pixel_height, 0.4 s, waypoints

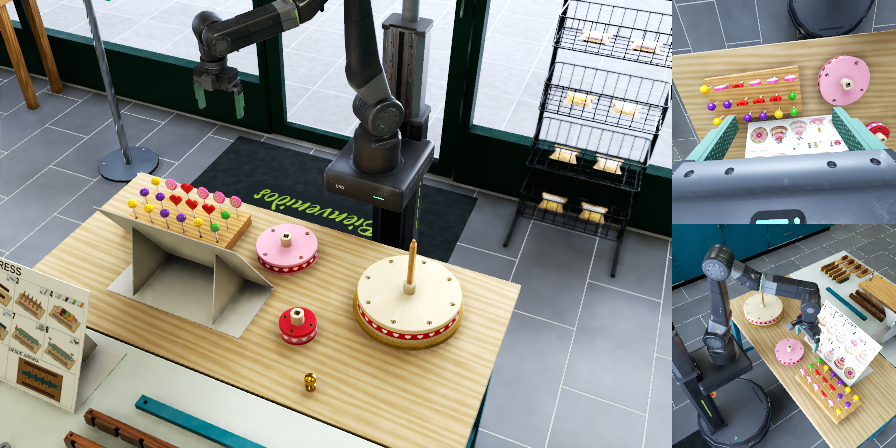R -316 949 1577, 0 100 0, 90 0 -43, 110. Base. Camera 1346, -1 65 76, 100 1 0

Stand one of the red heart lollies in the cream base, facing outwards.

R218116372500518500489 B500500500
